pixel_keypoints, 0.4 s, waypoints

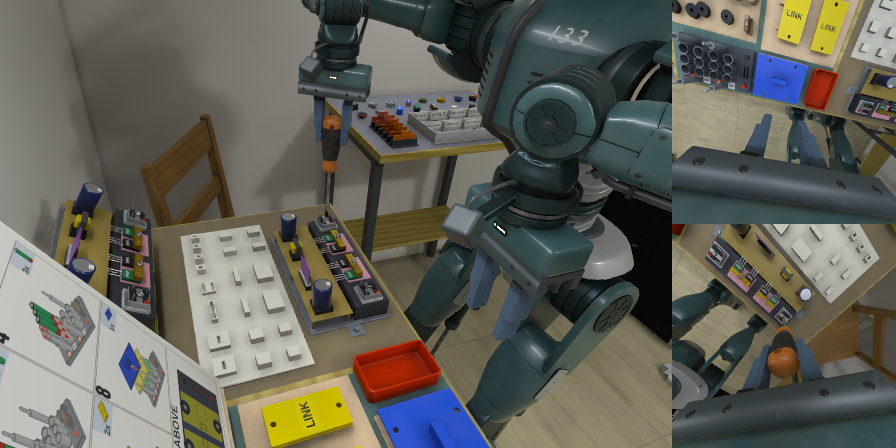R -7 -154 781, -6 82 57, -97 -18 15, 32. L 158 88 456, -6 83 56, -35 -54 76, 34. Base. Camera 534, 6 -83 -56

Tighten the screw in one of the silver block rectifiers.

R499265504506373502484366504 L689480500 B500500500
